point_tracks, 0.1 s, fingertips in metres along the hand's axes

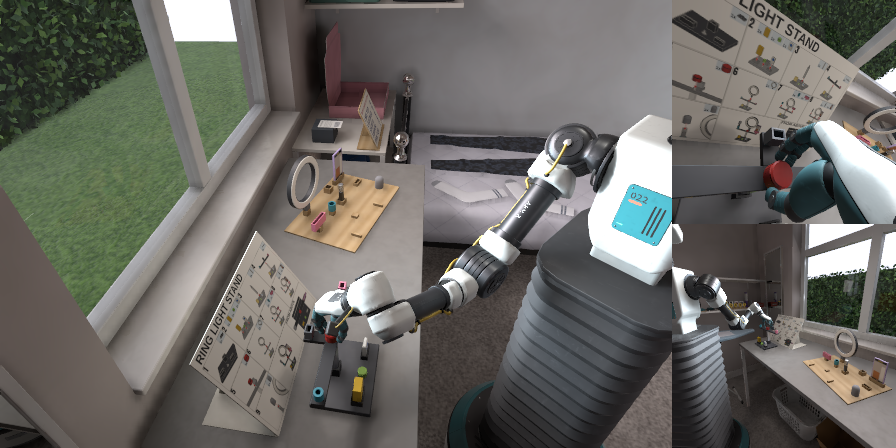R -9 254 994, 5 78 62, -77 -37 52, 33, tips 17 23 124, 24 71 126, 7 72 125, -10 43 56, -22 42 51. Base. Camera 1002, -4 -78 -63
0: (328.0, 296.9, 0.920)
1: (340.0, 337.0, 0.980)
2: (322.7, 325.7, 1.008)
3 thumb: (0.017, 0.023, 0.124)
4 index: (0.024, 0.071, 0.126)
5 middle: (0.007, 0.072, 0.125)
6 ring: (-0.010, 0.043, 0.056)
7 little: (-0.022, 0.042, 0.051)
base: (0.000, 0.000, 0.000)

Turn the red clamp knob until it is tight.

0: (328.1, 296.6, 0.920)
1: (342.4, 332.7, 0.990)
2: (320.3, 329.2, 1.001)
5 middle: (0.007, 0.071, 0.125)
6 ring: (-0.010, 0.042, 0.058)
7 little: (-0.022, 0.041, 0.053)
